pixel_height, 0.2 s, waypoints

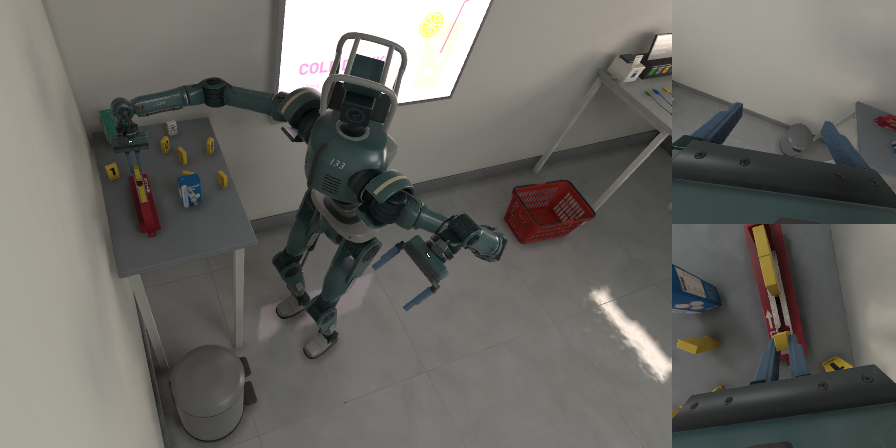R -491 1206 1123, 13 93 -33, -92 -1 -40, 14. L 284 887 550, -70 54 -46, -56 -3 83, 110. Base. Camera 1298, 13 77 62, 99 -17 0

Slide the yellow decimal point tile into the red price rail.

R136169088500500500486 L392284411 B500500500
